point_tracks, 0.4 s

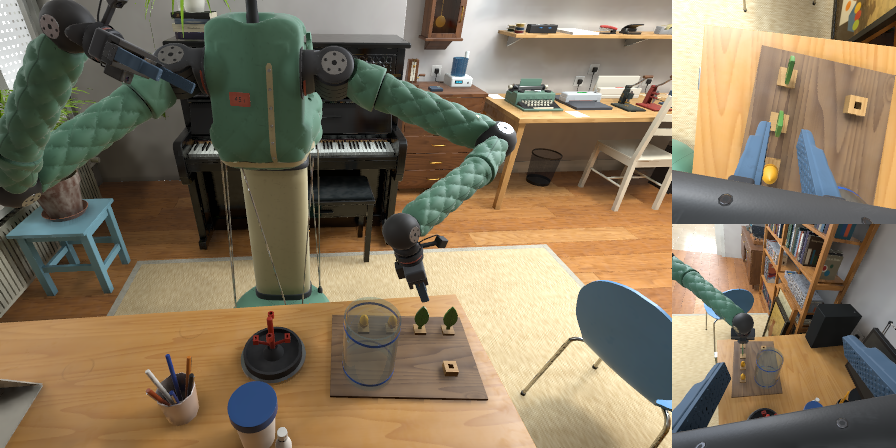R -297 -261 675, 89 46 0, -9 17 -98, 110. L 231 182 985, 37 79 49, -4 54 -84, 27. Camera 840, 2 -84 -55
0: (112.2, 48.2, 0.675)
1: (188.0, 85.7, 0.739)
2: (150.4, 70.6, 0.612)
10: (410.2, 257.9, 0.926)
11: (423.7, 298.0, 0.966)
12: (420.8, 285.5, 1.005)

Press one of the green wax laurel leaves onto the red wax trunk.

0: (112.3, 48.2, 0.675)
1: (188.0, 85.7, 0.739)
2: (150.5, 70.5, 0.612)
10: (436.3, 260.4, 0.927)
11: (449.0, 299.9, 0.967)
12: (444.7, 287.4, 1.007)
